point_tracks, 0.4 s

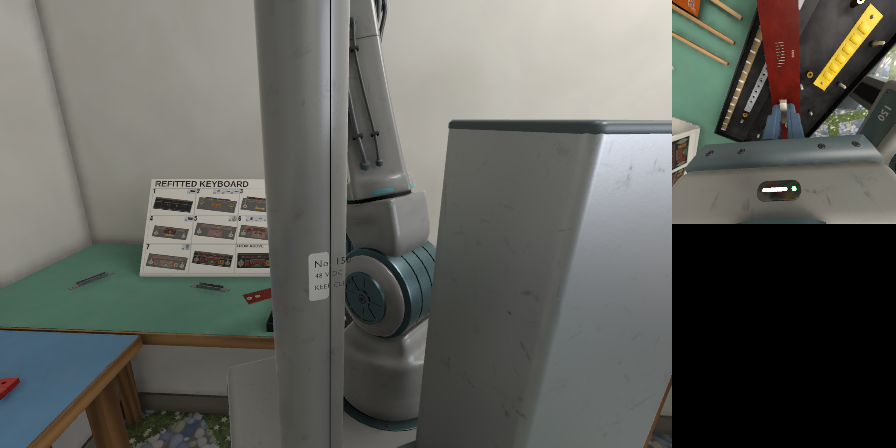R 39 101 787, -2 95 30, 53 27 -80, 8. Base. Camera 445, 1 -95 -30
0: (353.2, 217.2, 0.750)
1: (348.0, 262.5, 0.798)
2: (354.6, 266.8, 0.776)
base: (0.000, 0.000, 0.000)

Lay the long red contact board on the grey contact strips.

0: (395.4, 216.6, 0.787)
1: (390.7, 260.3, 0.834)
2: (392.9, 263.6, 0.815)
